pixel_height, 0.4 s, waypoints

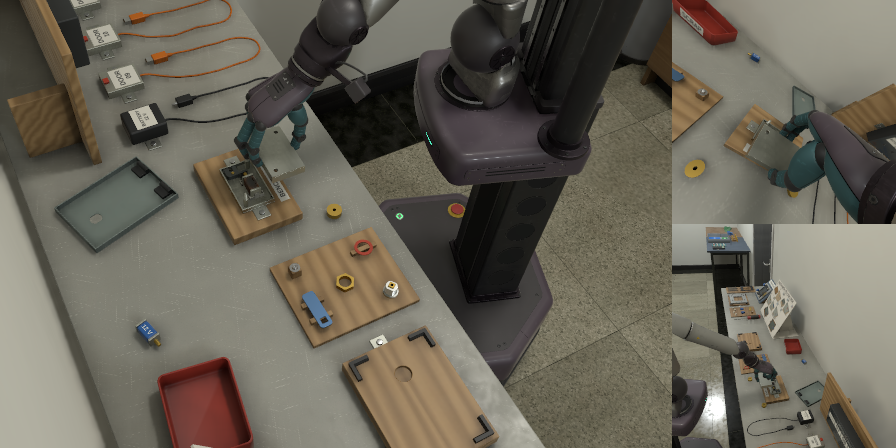R -44 922 822, 0 100 0, -88 0 -47, 51, tips 15 14 124, 24 80 125, 7 80 125, -10 41 57, -22 41 51. Base. Camera 1013, 4 80 59, 100 -6 0

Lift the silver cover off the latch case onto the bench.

R316157044500500500485t501519497i500490499m500490498r500500500l500501499
